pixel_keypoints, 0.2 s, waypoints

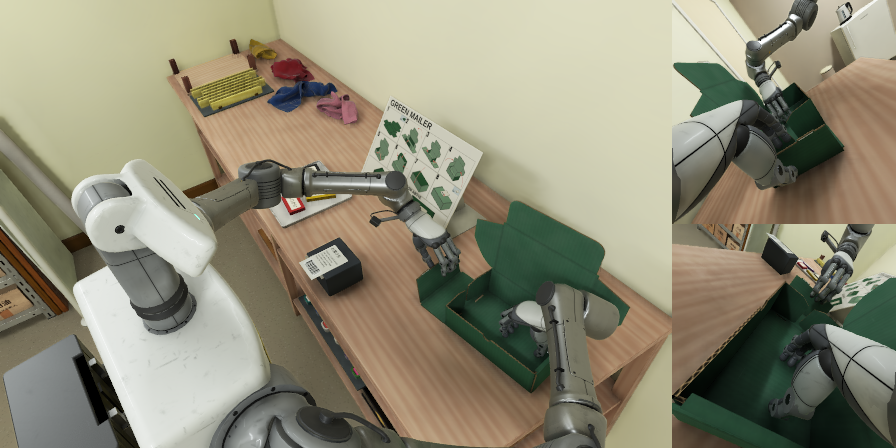R 433 274 1100, 13 72 68, -59 -50 64, 62, tips 12 11 133, 25 90 135, 7 89 135, -11 90 131. L 265 112 1228, 34 84 42, -56 -18 81, 38, tips 14 -24 134, 25 -78 135, 6 -78 135, -11 -78 132. Base. Camera 1016, -13 -73 -68

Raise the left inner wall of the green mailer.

R690635511697698510670666506t500502500i500500501m500500501r500500500 L595517498594566504608577515t501493500i500507500m500506500r500506500 B500500500
